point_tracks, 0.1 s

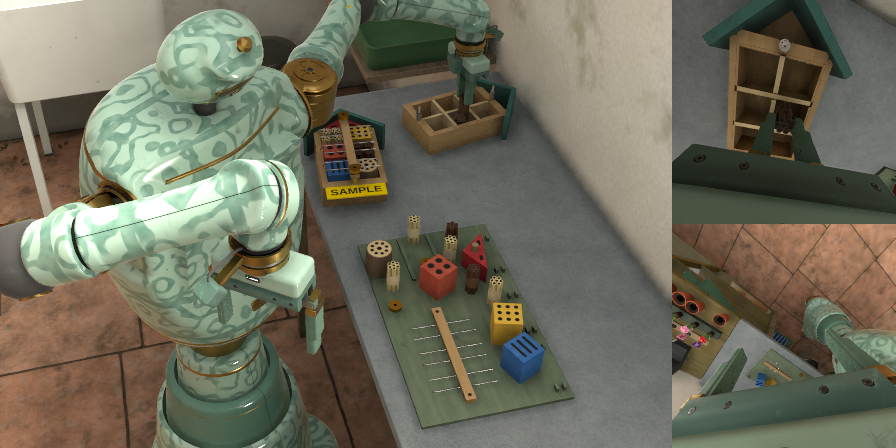R -82 125 1069, 1 74 67, -91 -27 31, 110. L 302 -301 2060, 2 75 67, 39 61 -69, 24. Base. Camera 1262, -2 -74 -67
0: (260.8, 255.2, 0.988)
1: (316.3, 342.2, 1.049)
2: (221.4, 309.9, 1.089)
10: (468.1, 49.8, 1.980)
11: (468.7, 99.4, 2.044)
12: (459.4, 90.0, 2.075)
base: (0.000, 0.000, 0.000)

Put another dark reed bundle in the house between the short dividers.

0: (260.9, 255.1, 0.988)
1: (316.3, 342.1, 1.049)
2: (221.4, 309.8, 1.089)
10: (468.2, 51.3, 1.984)
11: (468.3, 100.4, 2.050)
12: (459.9, 91.8, 2.078)
